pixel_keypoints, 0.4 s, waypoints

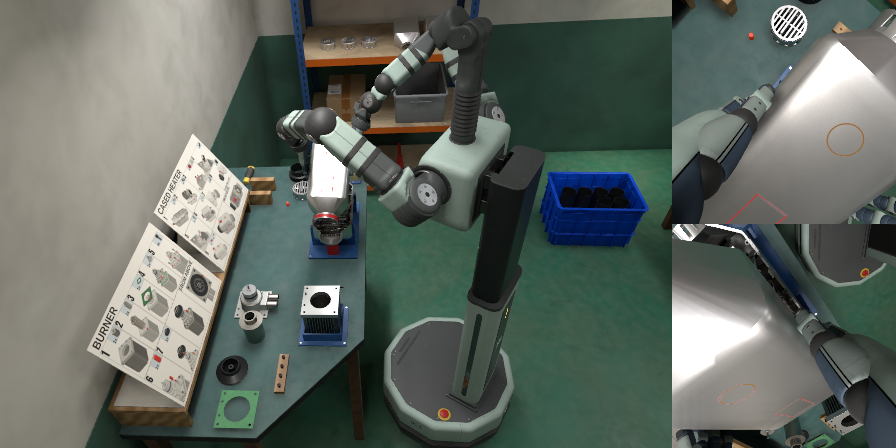R 1 -238 1643, -89 41 22, 46 82 33, 23, tips 46 87 62, 22 120 82, 4 125 90, -15 122 81. L -37 -210 1629, 87 27 40, 49 -42 -76, 25, tips 47 -87 63, 22 -119 81, 3 -129 85, -15 -122 81. Base. Camera 2060, -7 -73 -68

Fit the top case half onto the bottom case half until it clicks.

R529369499495386500499400498t501499500i500500500m500498500r500500500 L457385501492399503488407498t500500500i500504505m500500501r500502502 B500500500
